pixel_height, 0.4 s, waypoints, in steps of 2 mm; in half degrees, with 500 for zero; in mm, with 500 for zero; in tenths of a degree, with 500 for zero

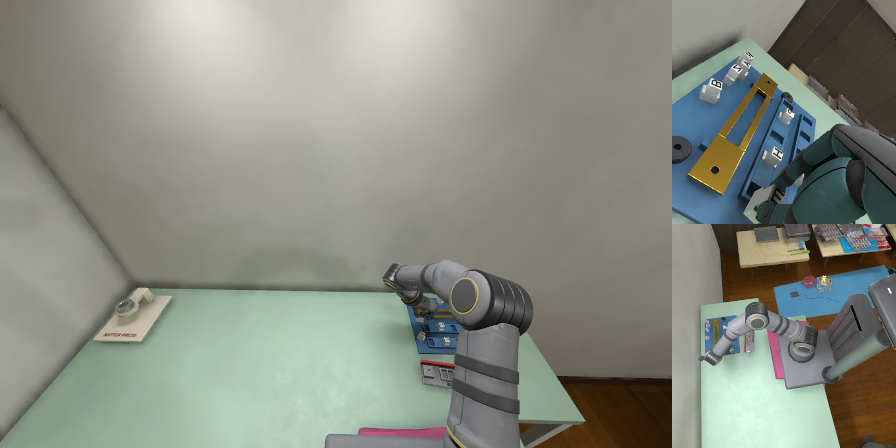R 281 702 462, 2 100 6, 98 0 -21, 4, tips 13 27 104, 14 50 106, 5 37 59. Base. Camera 1576, 0 58 81, 100 0 0

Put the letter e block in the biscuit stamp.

R432315449521531497496t501511497i501489496m500500497 B500500500
